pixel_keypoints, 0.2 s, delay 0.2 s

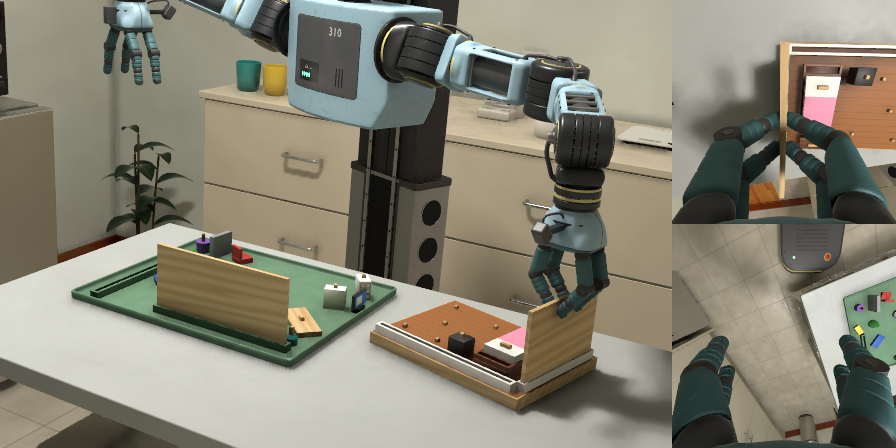R -390 -290 1746, -6 95 31, 63 28 -73, 112, tips 19 -66 131, 19 66 131, -19 66 131, -19 -66 131. L 305 105 1219, -4 96 28, -71 -23 66, 0, tips 19 7 130, 19 -8 130, -19 -9 130, -19 7 130. Base. Camera 577, 6 -95 -31

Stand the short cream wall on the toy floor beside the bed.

R296177500281265500313281500 L735495502718620502731626502t500482490i500532476m500532476r500470478 B500500500
